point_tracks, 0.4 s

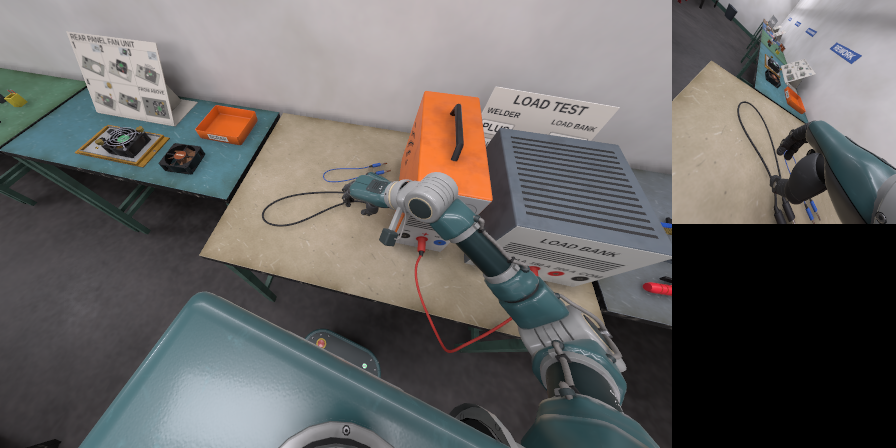R 56 -46 598, -11 27 96, -80 -59 7, 30, tips 15 24 124, 23 69 126, 7 69 125, -10 40 66, -21 40 59. Base. Head 24 60. Camera 672, 0 -50 -87
0: (367.8, 186.3, 0.484)
1: (364.0, 211.0, 0.597)
2: (348.6, 199.9, 0.600)
3: (0.015, 0.024, 0.124)
4: (0.023, 0.069, 0.126)
5: (0.007, 0.069, 0.125)
6: (-0.010, 0.040, 0.066)
7: (-0.021, 0.040, 0.059)
base: (0.000, 0.000, 0.000)
head: (0.421, 1.047)

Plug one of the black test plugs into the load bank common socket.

0: (362.1, 172.1, 0.510)
1: (369.9, 197.5, 0.619)
2: (357.0, 185.6, 0.632)
5: (0.007, 0.070, 0.125)
6: (-0.010, 0.040, 0.065)
